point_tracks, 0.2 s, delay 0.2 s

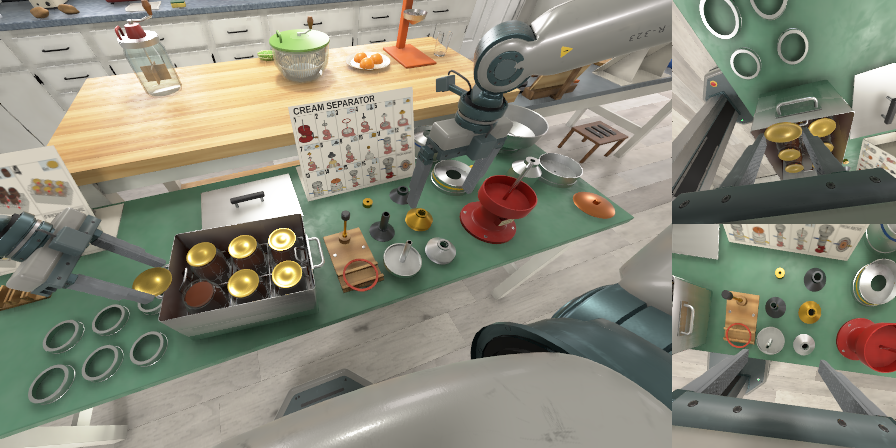R 227 -66 549, 0 61 79, 95 -25 20, 128. L -365 109 501, 50 49 71, -14 -77 62, 66. Base. Camera 654, 0 -61 -79
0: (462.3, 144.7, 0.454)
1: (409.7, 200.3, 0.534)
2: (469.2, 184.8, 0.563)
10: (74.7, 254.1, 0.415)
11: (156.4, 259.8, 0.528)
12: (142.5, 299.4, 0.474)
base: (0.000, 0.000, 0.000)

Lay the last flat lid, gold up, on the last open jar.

0: (462.4, 144.9, 0.454)
1: (409.8, 200.4, 0.535)
2: (469.2, 184.9, 0.564)
10: (108.5, 259.6, 0.422)
11: (187.4, 261.7, 0.523)
12: (178.2, 297.0, 0.477)
